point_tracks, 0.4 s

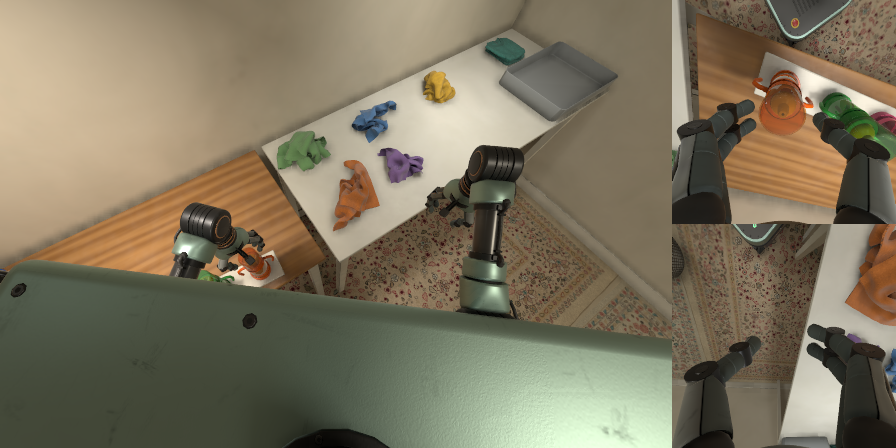R 295 -27 704, -1 36 93, -69 -68 25, 51, tips 0 -35 145, 12 34 146, -12 34 146. L -255 90 730, 1 40 92, -67 68 -29, 64, tips 0 41 145, 12 -40 147, -12 -40 147. Base. Camera 874, 0 -42 -91
0: (464.3, 192.6, 0.592)
1: (453.7, 222.1, 0.695)
2: (433.0, 204.6, 0.713)
3: (0.000, -0.035, 0.145)
4: (0.012, 0.034, 0.146)
5: (-0.012, 0.034, 0.146)
10: (228.2, 240.7, 0.619)
11: (233.0, 265.7, 0.717)
12: (256.0, 244.3, 0.742)
13: (0.000, 0.041, 0.145)
14: (0.012, -0.040, 0.147)
15: (-0.012, -0.040, 0.147)
base: (0.000, 0.000, 0.000)

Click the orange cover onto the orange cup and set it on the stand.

0: (464.3, 192.6, 0.592)
1: (453.8, 222.2, 0.695)
2: (433.0, 204.5, 0.714)
10: (213.9, 221.2, 0.575)
11: (220.9, 250.8, 0.673)
12: (246.0, 228.4, 0.698)
13: (0.000, 0.042, 0.146)
14: (0.012, -0.041, 0.147)
